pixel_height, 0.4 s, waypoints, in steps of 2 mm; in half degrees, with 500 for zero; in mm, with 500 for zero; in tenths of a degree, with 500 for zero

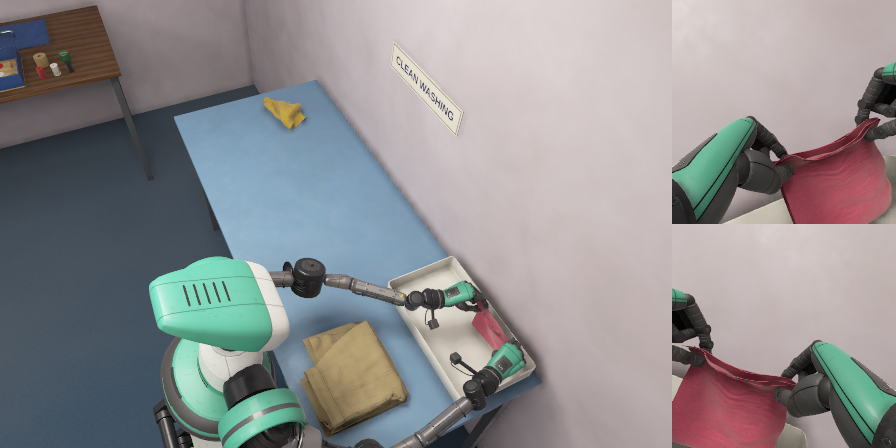R 541 1375 682, 45 60 66, 60 -75 28, 0, tips 15 41 123, 17 55 125, 6 45 63, -10 43 56, -22 42 51. L 485 1377 804, 80 60 -8, -59 75 -28, 0, tips 15 -40 123, 16 -54 124, 7 -45 63, -10 -43 56, -22 -42 51. Base. Camera 2320, 2 77 63, 100 -2 0

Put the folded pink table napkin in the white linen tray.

R506344469499500503500t504532483i506468482m500500500r500500500l501499500 L479308468499500503500t504469483i506529484m500500500r500500500l500500500 B500500500
